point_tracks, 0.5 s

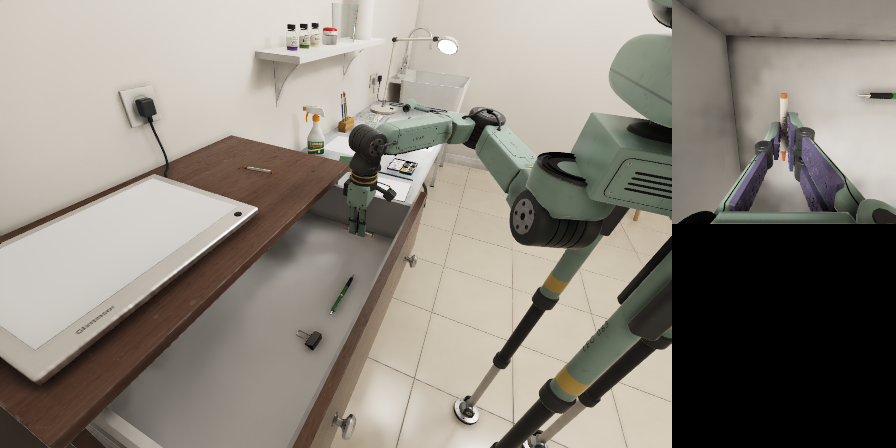R 62 11 844, -4 81 59, -41 52 -75, 7. Camera 566, 4 -81 -59
0: (361.6, 189.1, 0.774)
1: (359.2, 224.4, 0.854)
2: (355.8, 229.6, 0.834)

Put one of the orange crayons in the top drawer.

0: (360.2, 203.5, 0.800)
1: (357.4, 237.2, 0.877)
2: (354.9, 241.1, 0.862)
